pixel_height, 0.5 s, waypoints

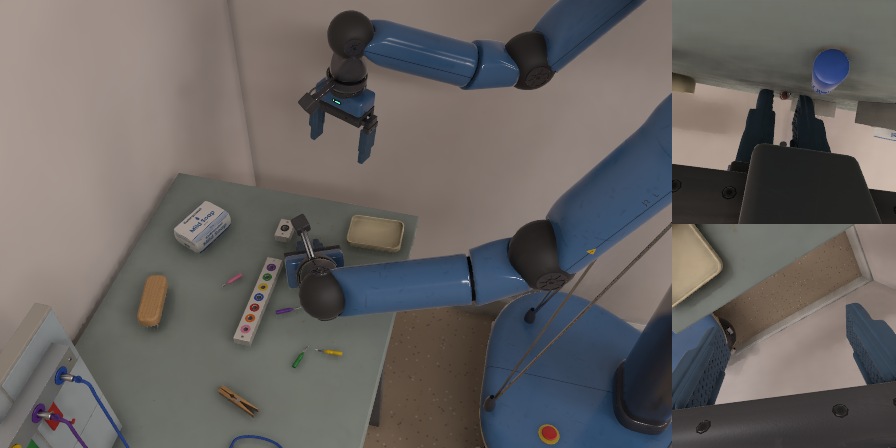R -9 821 921, -9 100 -2, -82 -6 57, 94. L -68 936 764, -15 54 83, -98 0 -18, 18. Camera 955, -2 75 66, 100 2 0

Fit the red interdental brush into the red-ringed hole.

R339142133 L308249017
